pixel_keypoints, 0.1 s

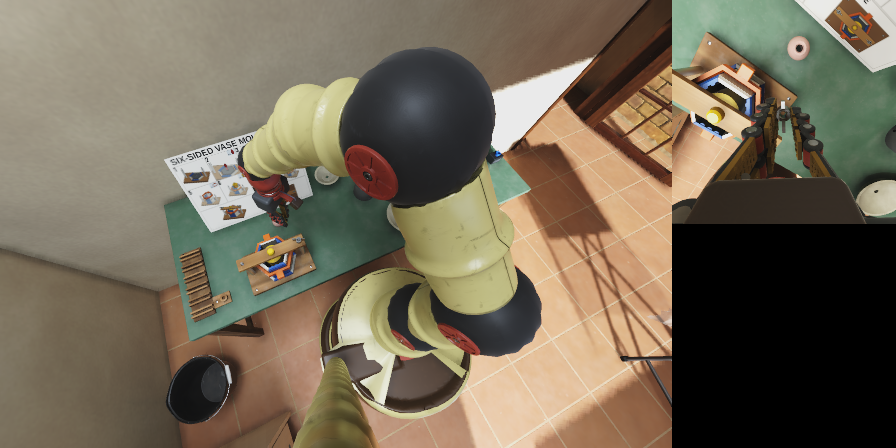R -167 -21 793, 0 40 91, 46 -81 36, 16. Camera 904, 0 -42 -91

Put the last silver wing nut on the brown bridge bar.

R421478465431511470433500468
